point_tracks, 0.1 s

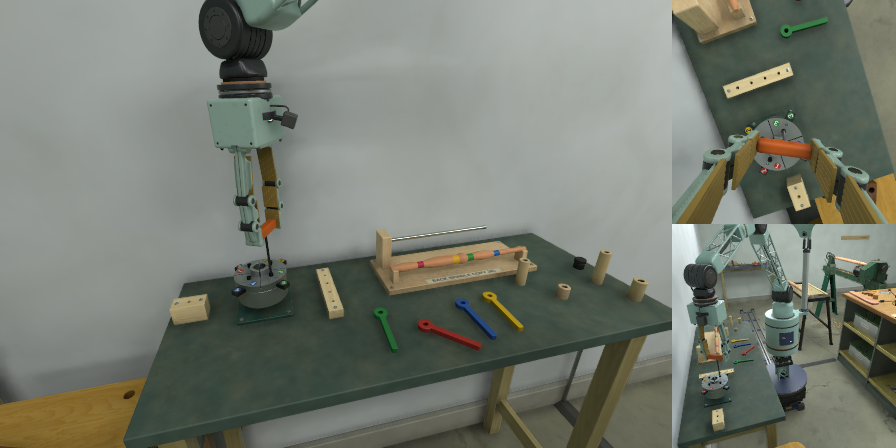R -145 2 650, 4 92 40, -26 40 -88, 73. Base. Camera 1325, -4 -92 -40
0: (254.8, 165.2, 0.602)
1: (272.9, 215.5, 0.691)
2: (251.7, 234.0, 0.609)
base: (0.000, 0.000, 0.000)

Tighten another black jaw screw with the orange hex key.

0: (254.0, 163.6, 0.601)
1: (270.8, 214.9, 0.686)
2: (253.7, 231.6, 0.612)
